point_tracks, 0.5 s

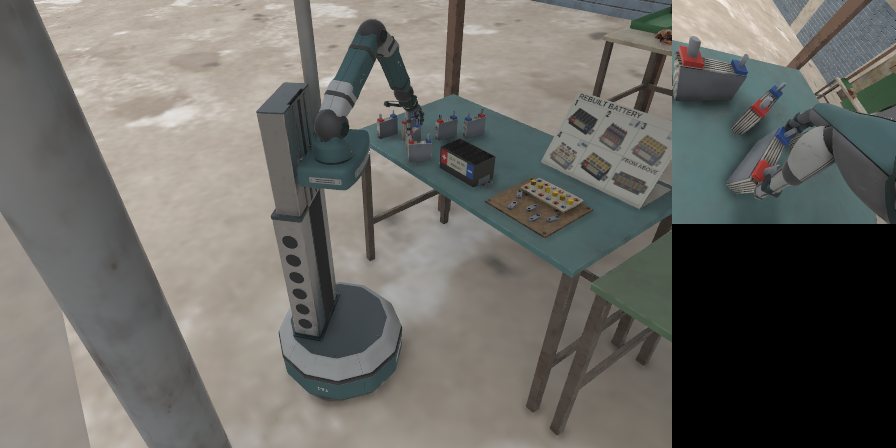R 344 -426 2114, 13 80 59, 53 -56 64, 88, tips 15 -4 125, 21 99 125, 4 100 126. Base. Camera 1919, -9 -79 -61
0: (412.1, 100.5, 2.043)
1: (407.8, 131.7, 2.079)
2: (418.2, 121.1, 2.149)
3: (0.015, -0.004, 0.125)
4: (0.021, 0.099, 0.125)
5: (0.004, 0.100, 0.126)
base: (0.000, 0.000, 0.000)

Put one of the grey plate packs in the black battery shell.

0: (411.8, 100.5, 2.044)
1: (406.7, 132.0, 2.078)
2: (418.1, 120.8, 2.152)
3: (0.015, -0.009, 0.124)
4: (0.021, 0.105, 0.125)
5: (0.004, 0.104, 0.126)
